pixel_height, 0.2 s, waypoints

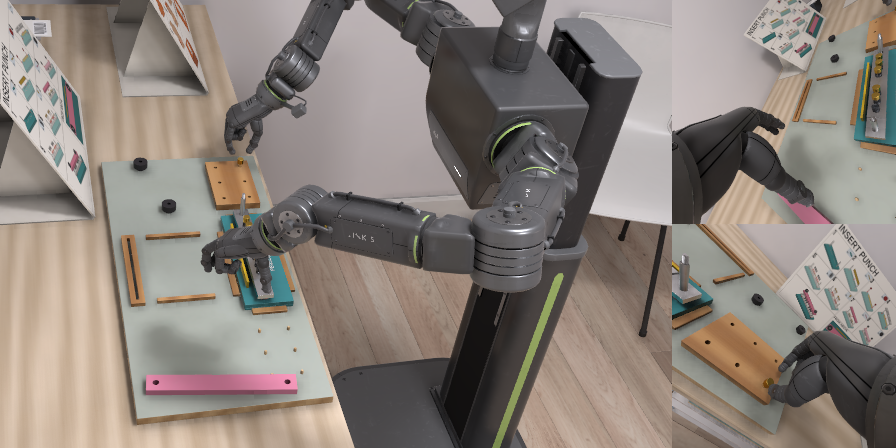R -37 1135 1629, -1 100 0, -97 -1 -26, 11, tips 13 23 104, 13 56 105, 6 37 62, -8 34 55, -18 33 50. L -12 1035 1145, -1 100 0, 91 1 -42, 81, tips 13 10 103, 20 -89 104, 5 -88 105, -9 -34 55, -18 -33 50. Base. Camera 1208, 8 62 78, 99 -14 0

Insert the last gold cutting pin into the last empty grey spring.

R239153061500500500501t500500500i500500500m500500500r500500500l500500500 L237274173500500500480t500483501i500514501m500512500l501500500
